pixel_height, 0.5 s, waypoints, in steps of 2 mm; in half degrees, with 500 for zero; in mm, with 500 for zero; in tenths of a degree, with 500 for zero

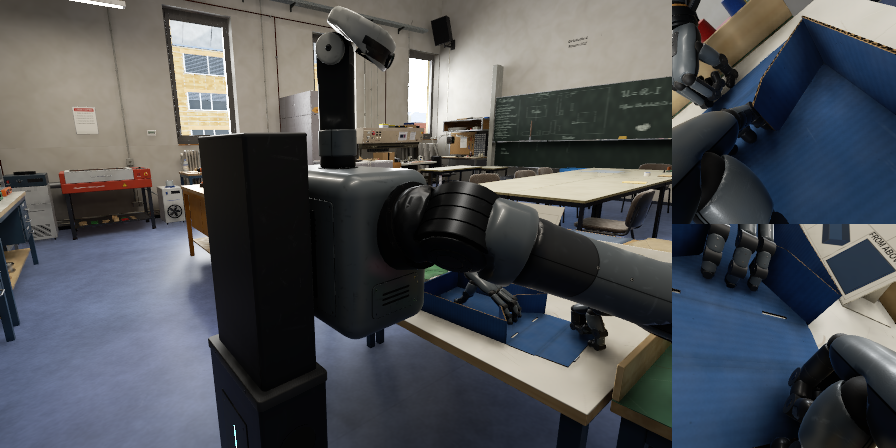R 601 494 812, -1 100 0, -2 0 100, 1, tips 16 22 107, 24 36 73, 6 44 75, -13 40 67. L 414 493 968, 1 100 0, -64 1 77, 96, tips 17 37 106, 32 -130 106, 6 -131 107, -21 -131 104. Base. Camera 1292, -1 22 98, 100 2 0

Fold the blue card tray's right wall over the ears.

R582339401500500500499t502501500i500500500m500500499r500500499 L481316396501500502500t500497502i500500500m500508504r500500500
